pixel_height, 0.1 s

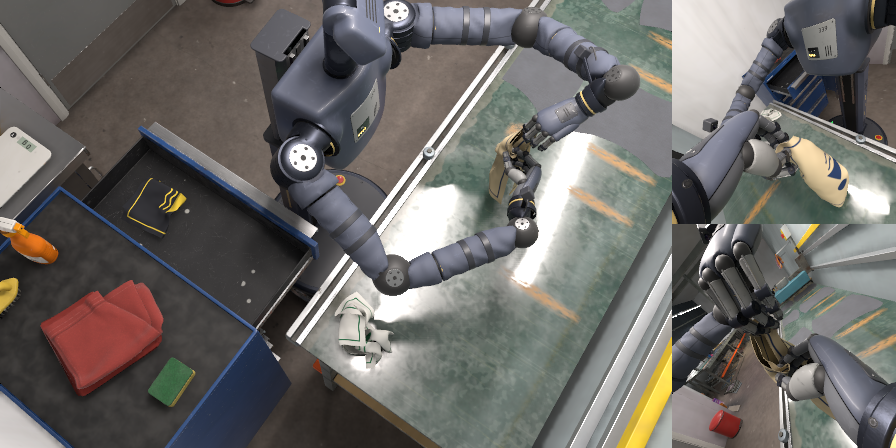R 404 1288 715, -46 25 85, 88 0 48, 0, tips 17 45 121, 22 59 125, 4 59 124, -13 54 122, -28 57 109. L 445 1210 731, -17 98 11, 89 11 44, 0, tips 16 -46 121, 22 -58 125, 4 -56 124, -12 -53 122, -27 -55 109. Base. Camera 1581, -1 92 38, 100 2 0

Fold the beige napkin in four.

R507154294t501511495i499489496m500496498r500500500l500500500 L532131371t502490496i499511496m501502499r500500500l500500500 B500500500
